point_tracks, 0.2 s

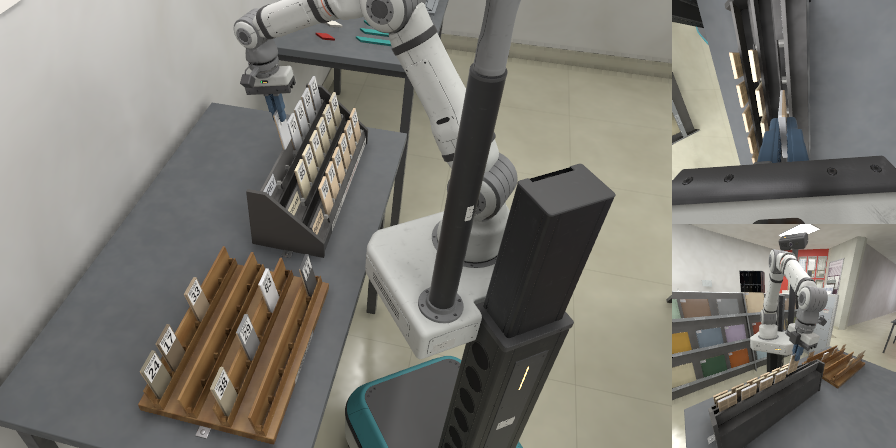R -138 -264 1498, 19 74 64, -95 -3 31, 6. Base. Camera 1113, 1 -72 -69
0: (265.3, 70.3, 1.421)
1: (283.1, 114.6, 1.494)
2: (273.2, 114.9, 1.502)
base: (0.000, 0.000, 0.000)

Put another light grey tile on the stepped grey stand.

0: (265.8, 72.3, 1.425)
1: (282.5, 116.4, 1.499)
2: (274.8, 116.6, 1.505)
